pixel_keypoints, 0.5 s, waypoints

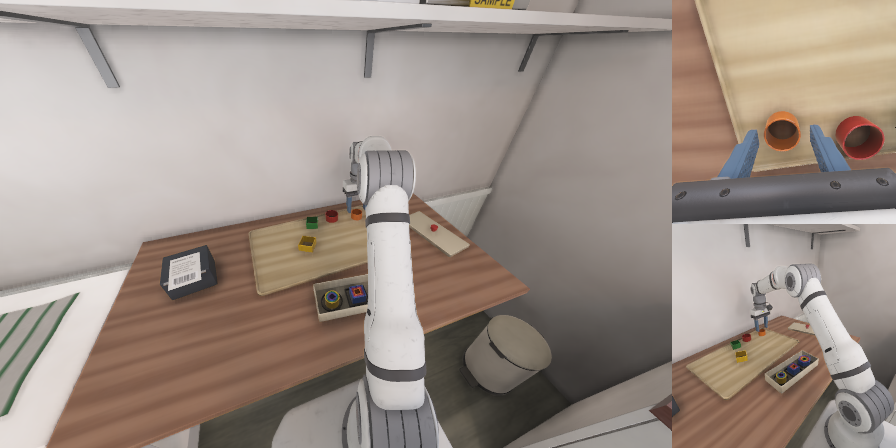R 84 -64 892, 0 79 62, -95 19 -24, 57. Base. Camera 560, 0 -78 -62

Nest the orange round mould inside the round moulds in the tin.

R522433509529471509511476509
